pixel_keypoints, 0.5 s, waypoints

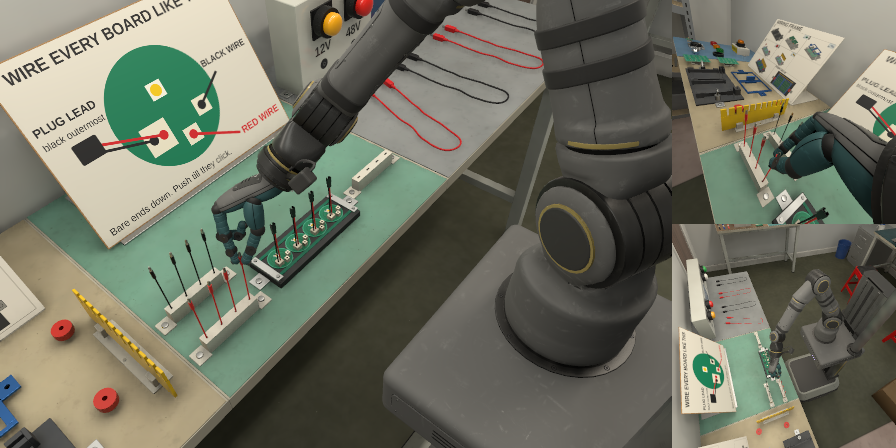R -125 41 688, -3 94 33, -99 -8 13, 0, tips 13 31 104, 14 44 106, 5 37 60. Base. Camera 635, -4 -68 -73

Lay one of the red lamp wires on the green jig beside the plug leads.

R399399486t501505498i501496498m500500499 B500500500
